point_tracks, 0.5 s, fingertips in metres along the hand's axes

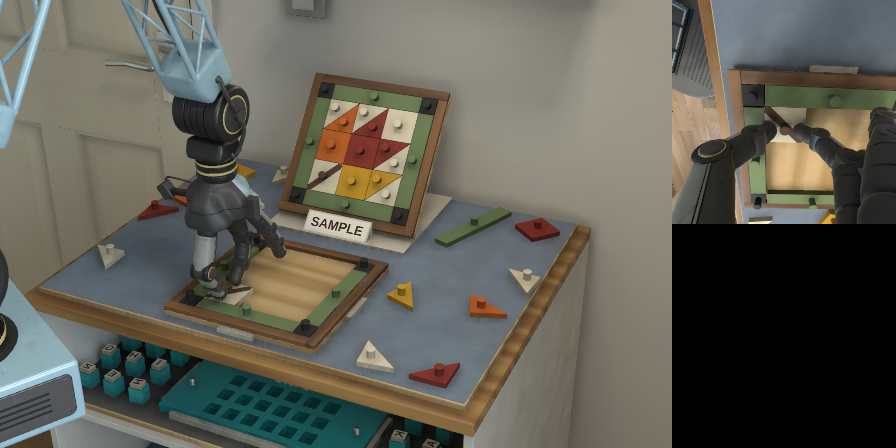R -166 84 1587, 3 88 48, 45 -44 78, 20, tips 0 -21 175, 30 110 169, 0 22 178, -30 109 169. Base. Camera 864, -2 -88 -47
0: (219.3, 208.4, 1.530)
1: (218.7, 284.6, 1.571)
2: (232.6, 272.2, 1.602)
3 thumb: (0.000, -0.021, 0.175)
4 index: (0.030, 0.110, 0.169)
5 middle: (0.000, 0.022, 0.178)
6 ring: (-0.030, 0.109, 0.169)
base: (0.000, 0.000, 0.000)

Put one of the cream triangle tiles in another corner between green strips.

0: (219.6, 194.8, 1.517)
1: (218.9, 272.1, 1.558)
2: (233.3, 259.5, 1.590)
3 thumb: (0.000, -0.023, 0.176)
4 index: (0.030, 0.119, 0.162)
5 middle: (0.000, 0.021, 0.178)
6 ring: (-0.030, 0.119, 0.162)
